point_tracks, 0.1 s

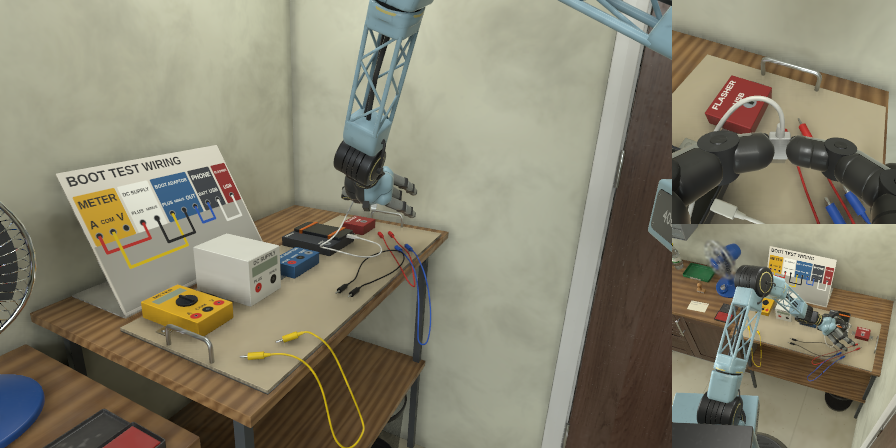R 102 -62 1194, 19 24 95, 98 6 -21, 8, tips 0 -19 159, 30 94 176, 0 12 161, -30 94 176. Base. Camera 452, 0 -95 -32
0: (368.6, 184.0, 1.080)
1: (369.0, 198.8, 1.197)
2: (379.6, 199.3, 1.191)
3: (0.000, -0.019, 0.159)
4: (0.030, 0.094, 0.176)
5: (0.000, 0.012, 0.161)
6: (-0.030, 0.094, 0.176)
base: (0.000, 0.000, 0.000)

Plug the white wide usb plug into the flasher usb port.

0: (353.7, 190.5, 1.126)
1: (363.4, 200.1, 1.241)
2: (370.5, 200.7, 1.234)
3: (0.000, -0.004, 0.149)
4: (0.030, 0.095, 0.176)
5: (0.000, -0.013, 0.145)
